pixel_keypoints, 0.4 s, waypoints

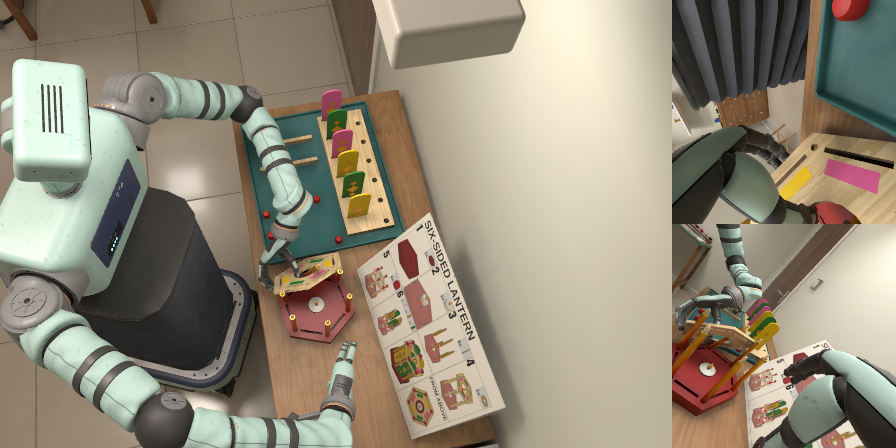R 11 295 1221, 3 7 100, 29 -96 6, 81, tips 13 -10 103, 18 89 104, 3 90 105. L -124 135 1429, 37 88 30, 93 -37 -5, 49, tips 13 -7 105, 20 -68 105, 6 -69 105. Base. Camera 1439, 2 -39 -92

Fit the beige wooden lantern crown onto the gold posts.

R503731500i500500500 L426514491458574492436586491t500482498i499510499m500509498 B500500500
